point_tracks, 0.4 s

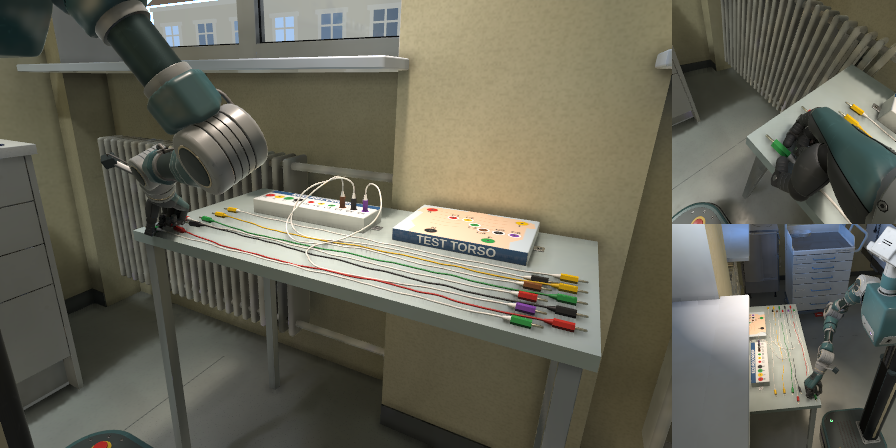R -422 21 990, -32 88 34, 9 -33 94, 5, tips 18 32 106, 18 61 108, 7 44 74, -10 40 66, -21 39 60. Base. Camera 338, 1 -95 -32
0: (164.4, 185.2, 0.949)
1: (152.5, 233.9, 0.978)
2: (157.8, 230.1, 1.002)
3: (0.018, 0.032, 0.106)
4: (0.018, 0.061, 0.108)
5: (0.007, 0.044, 0.074)
6: (-0.010, 0.040, 0.066)
7: (-0.021, 0.039, 0.060)
base: (0.000, 0.000, 0.000)

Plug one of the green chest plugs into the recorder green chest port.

0: (164.5, 185.4, 0.949)
1: (153.2, 233.7, 0.981)
2: (157.4, 230.7, 1.000)
3: (0.019, 0.044, 0.099)
4: (0.021, 0.048, 0.100)
5: (0.007, 0.044, 0.071)
6: (-0.010, 0.040, 0.064)
7: (-0.021, 0.039, 0.057)
